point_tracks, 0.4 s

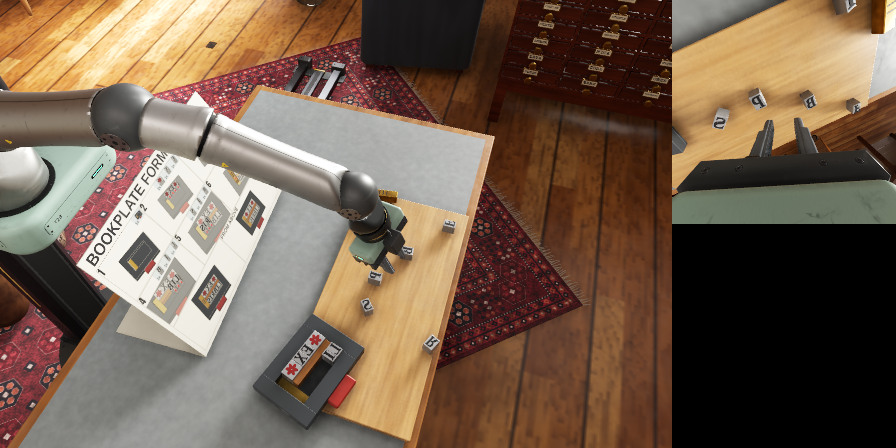R 111 69 1000, 37 51 78, 55 -79 27, 29. Base. Camera 927, -3 -59 -80
0: (373.2, 227.2, 0.907)
1: (385.8, 269.0, 0.994)
2: (398.9, 248.5, 1.007)
base: (0.000, 0.000, 0.000)

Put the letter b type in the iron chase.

0: (390.7, 203.0, 0.957)
1: (405.5, 251.5, 1.027)
2: (409.8, 231.9, 1.055)
